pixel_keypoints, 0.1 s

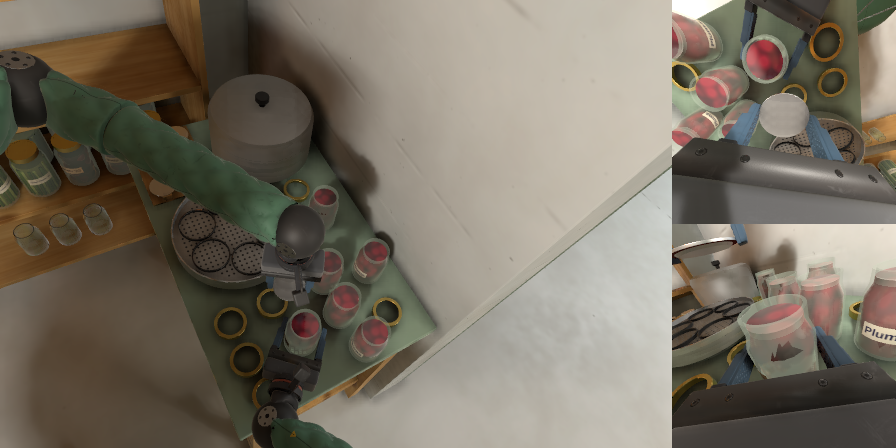R -71 232 954, 20 -70 69, 96 29 1, 77. L -94 122 877, -16 53 84, -99 -13 -10, 64. Base. Camera 1811, 16 -53 -83

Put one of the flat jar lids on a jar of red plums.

R452732500449647500486665500 L473577475448612477485620476 B500500500
